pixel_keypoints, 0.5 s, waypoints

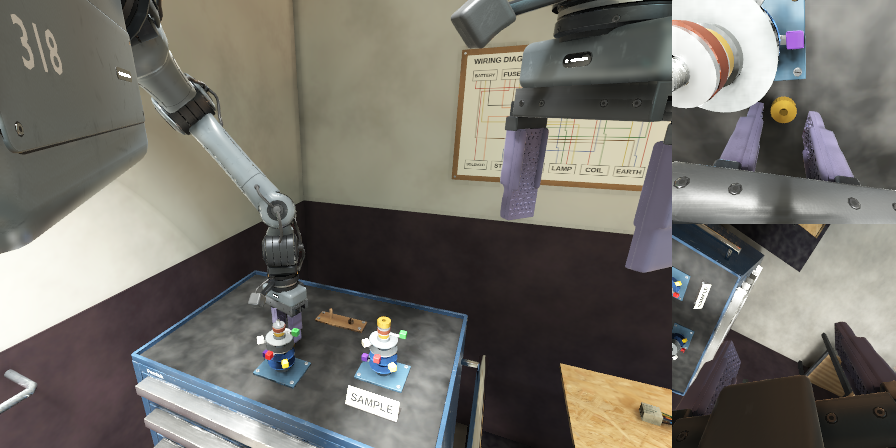R 173 -1 258, 2 94 33, 31 30 -90, 94. L -111 249 816, 3 94 33, -77 -19 61, 40. Base. Camera 542, -3 -94 -33

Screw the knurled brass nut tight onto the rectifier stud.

R773222500 L448605510445665507460679513 B500500500
